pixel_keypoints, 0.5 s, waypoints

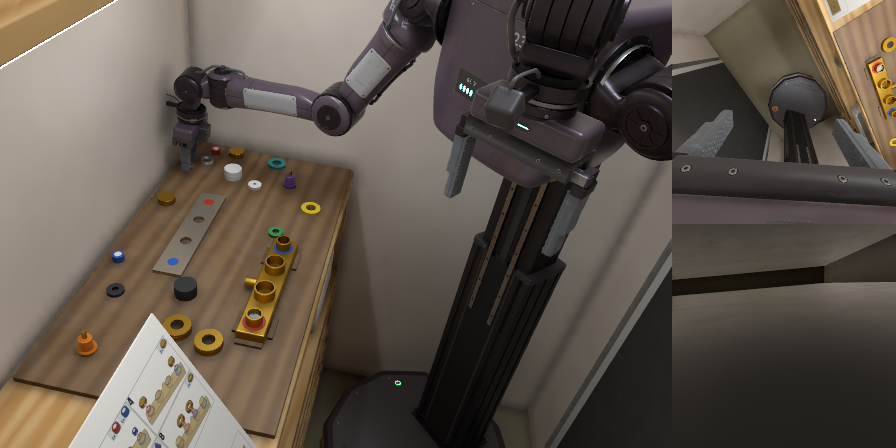R -365 -155 1413, -19 77 61, 16 -59 79, 37. L 171 -12 585, -11 79 61, -70 -50 52, 110. Base. Camera 809, 11 -79 -61

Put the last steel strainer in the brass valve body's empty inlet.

R355343500351412506357401494 L702323498613437498720530499 B500501500
